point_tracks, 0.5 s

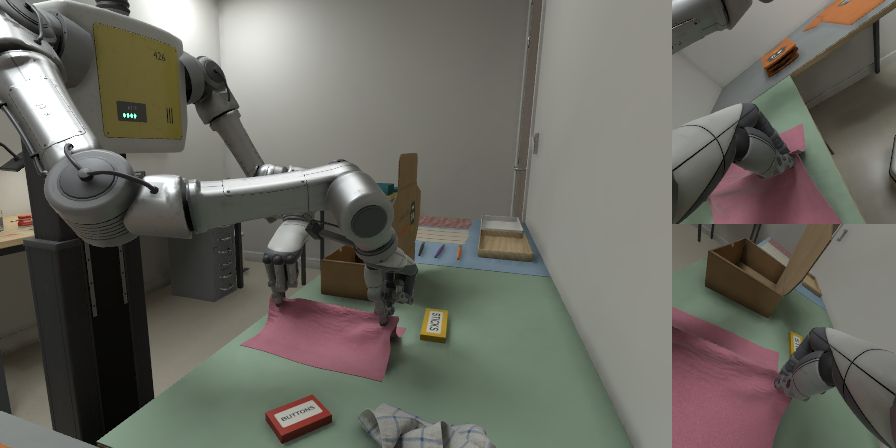R 84 160 670, 0 98 19, 60 -15 78, 0, tips 18 49 133, 17 62 137, 7 49 68, -11 46 60. L -107 140 757, 0 98 18, 23 -18 96, 0, tips 17 -44 134, 18 -59 136, 7 -48 68, -11 -47 60. Base. Camera 344, 0 -98 -19
0: (386.5, 248.8, 0.647)
1: (381.5, 319.0, 0.662)
2: (387.4, 315.0, 0.677)
3: (0.018, 0.049, 0.133)
4: (0.017, 0.062, 0.137)
5: (0.007, 0.049, 0.068)
6: (-0.011, 0.046, 0.060)
10: (278.2, 235.0, 0.735)
11: (281.6, 294.0, 0.767)
12: (277.8, 297.7, 0.748)
13: (0.017, -0.044, 0.134)
14: (0.018, -0.059, 0.136)
15: (0.007, -0.048, 0.068)
16: (-0.011, -0.047, 0.060)
base: (0.000, 0.000, 0.000)

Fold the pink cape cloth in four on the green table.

0: (390.7, 208.6, 0.647)
1: (385.5, 279.6, 0.662)
2: (391.3, 276.6, 0.678)
3: (0.024, 0.088, 0.109)
4: (0.028, 0.010, 0.105)
5: (0.007, 0.048, 0.068)
10: (281.9, 198.8, 0.736)
11: (285.0, 259.1, 0.768)
12: (281.3, 262.0, 0.749)
13: (0.024, -0.088, 0.108)
14: (0.029, -0.011, 0.105)
